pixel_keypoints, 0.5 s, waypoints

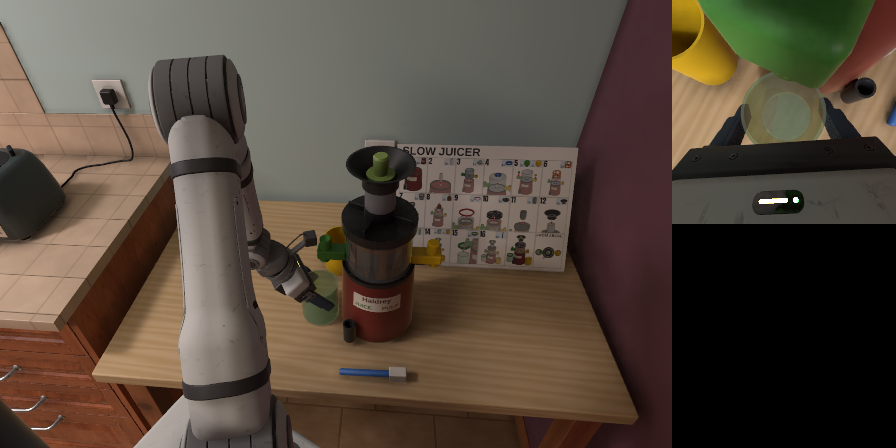R -36 148 986, 56 47 68, 40 57 -72, 83. Base. Camera 816, -4 -77 -64

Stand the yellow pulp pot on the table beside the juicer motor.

R448566499473572504492625494 B500500500
